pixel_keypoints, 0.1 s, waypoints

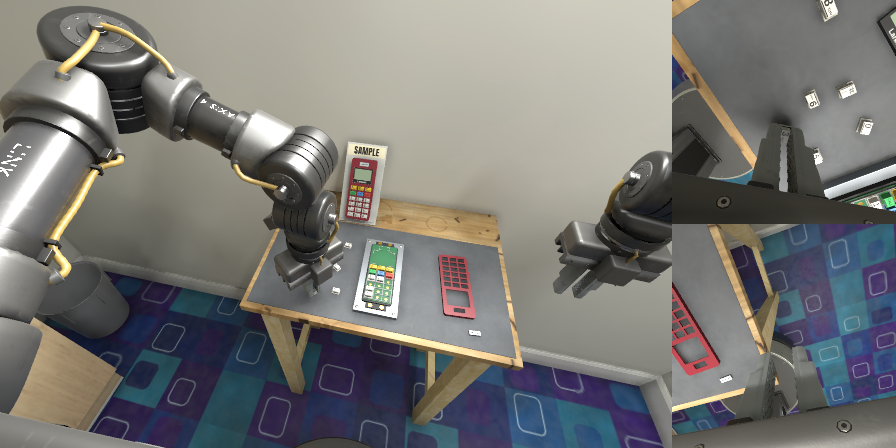R 379 102 493, 0 68 73, 96 22 -20, 18. L -45 123 589, 0 68 73, 80 -44 41, 8. Base. Camera 542, 0 -68 -73

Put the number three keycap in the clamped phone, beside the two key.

R782522500719588501744597500 L495519470500574474492586474 B501500500
